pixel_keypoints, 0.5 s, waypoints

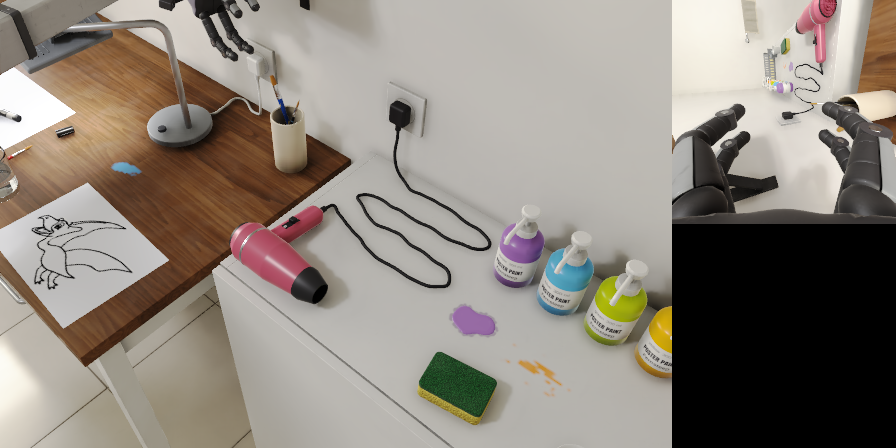R -170 -350 1118, 64 72 -26, -21 50 84, 86, tips 18 -51 147, 18 51 147, -18 51 147, -18 -51 147. Camera 1611, -1 -69 -73

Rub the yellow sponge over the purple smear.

R386203438401268430432295450t500500500i500500500m500500500r500500500
